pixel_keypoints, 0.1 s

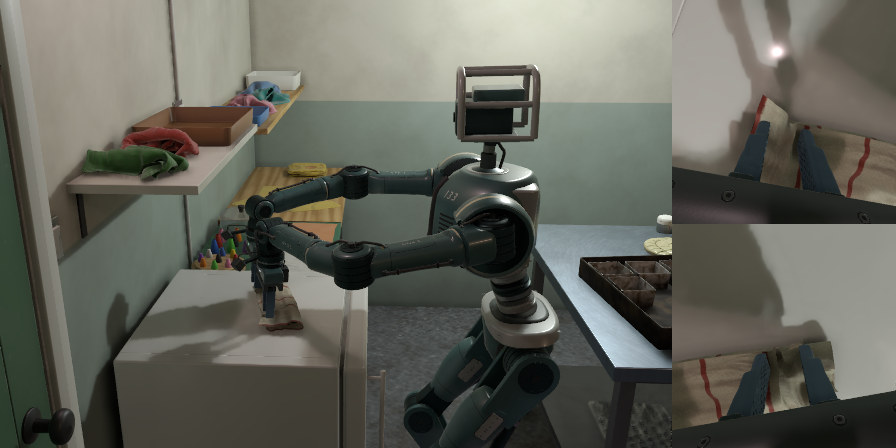R -219 156 1811, -7 95 30, -31 -31 90, 32. L -169 214 1644, -6 95 30, -27 -31 91, 30. Base. Camera 773, 0 -95 -32

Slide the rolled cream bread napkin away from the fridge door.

R423518499424585498417572501 L436557493432617495434630494 B500500500
